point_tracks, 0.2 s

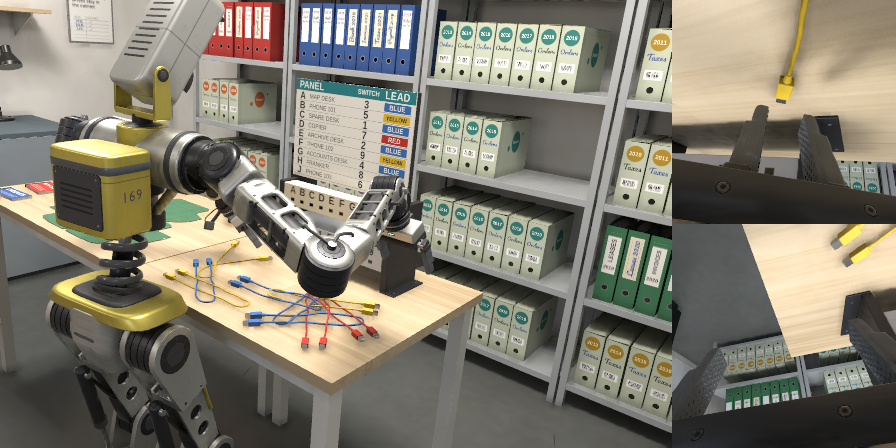R 161 83 1323, 27 73 63, -76 -24 60, 110. L -240 52 1740, 49 76 44, -33 -31 89, 29. Base. Camera 647, 7 -95 -30
0: (394.8, 221.1, 1.247)
1: (429.9, 267.7, 1.284)
2: (382.3, 251.8, 1.362)
10: (232.5, 209.8, 1.688)
11: (253.5, 237.7, 1.762)
12: (256.8, 243.1, 1.718)
base: (0.000, 0.000, 0.000)

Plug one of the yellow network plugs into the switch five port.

0: (394.8, 221.0, 1.247)
1: (429.9, 267.5, 1.284)
2: (382.2, 251.7, 1.362)
10: (233.0, 212.1, 1.689)
11: (254.0, 239.9, 1.763)
12: (257.2, 245.4, 1.719)
